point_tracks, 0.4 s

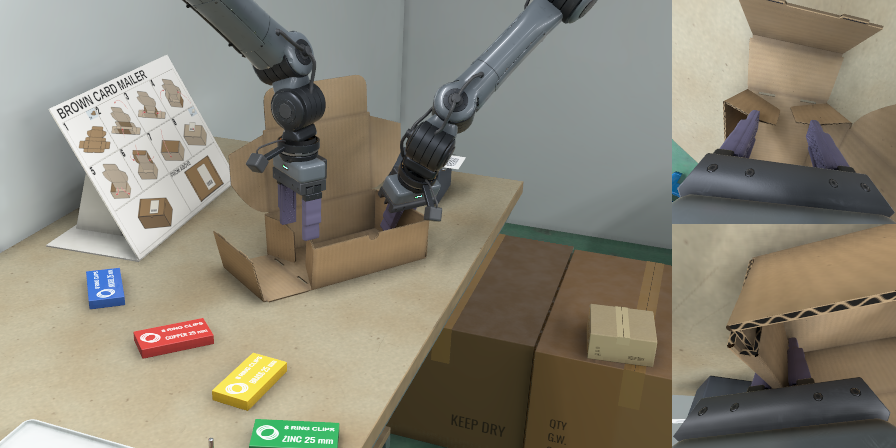R 106 2 1705, -26 65 72, -85 20 -49, 15. L -62 0 1555, -1 91 40, -53 -35 77, 67. Base. Camera 1517, 1 -92 -40
0: (412.9, 180.4, 1.619)
1: (400.0, 222.4, 1.714)
2: (384.4, 226.1, 1.696)
10: (297.7, 156.4, 1.506)
11: (285.7, 214.4, 1.588)
12: (311.3, 232.2, 1.521)
base: (0.000, 0.000, 0.000)

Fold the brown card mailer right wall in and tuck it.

0: (413.1, 188.3, 1.625)
1: (399.5, 229.9, 1.719)
2: (385.3, 233.4, 1.703)
10: (297.6, 160.1, 1.505)
11: (285.4, 218.0, 1.587)
12: (311.2, 236.0, 1.519)
